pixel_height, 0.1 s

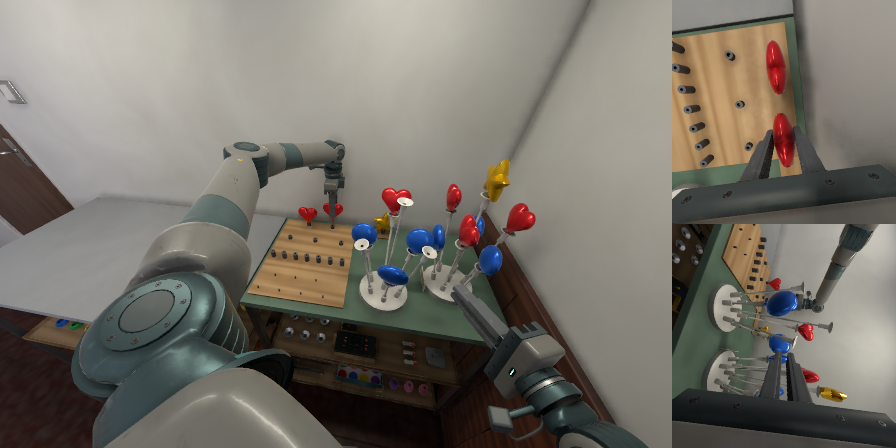R 263 411 282, -21 12 97, -2 -99 12, 9. L -12 549 784, 0 100 1, 16 -1 99, 35. Base. Head 46 38. Camera 651, 0 62 79, 100 0 0

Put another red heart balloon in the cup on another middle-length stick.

R459293240500500500501 L337201162501492501499 B500500500 E499500
